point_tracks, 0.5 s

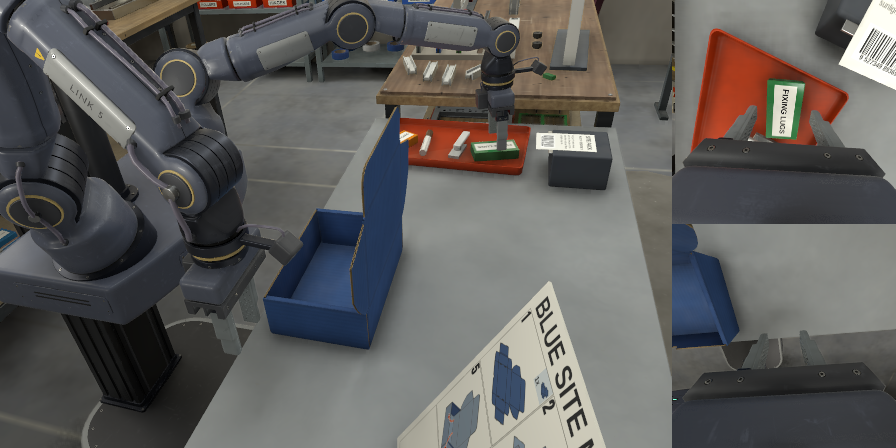R -117 130 670, 9 82 57, -30 56 -77, 44. L 365 -199 1223, 16 81 56, -3 57 -82, 76. Base. Camera 618, -9 -82 -57
0: (220.0, 251.0, 0.602)
1: (251.3, 309.6, 0.695)
2: (228.8, 346.7, 0.645)
10: (496.7, 84.5, 1.156)
11: (501.1, 144.8, 1.184)
12: (492.0, 126.1, 1.262)
base: (0.000, 0.000, 0.000)

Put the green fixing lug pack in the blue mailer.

0: (219.7, 251.1, 0.602)
1: (251.1, 309.7, 0.695)
2: (228.6, 346.8, 0.645)
10: (495.3, 97.1, 1.173)
11: (499.7, 155.7, 1.202)
12: (491.3, 137.7, 1.277)
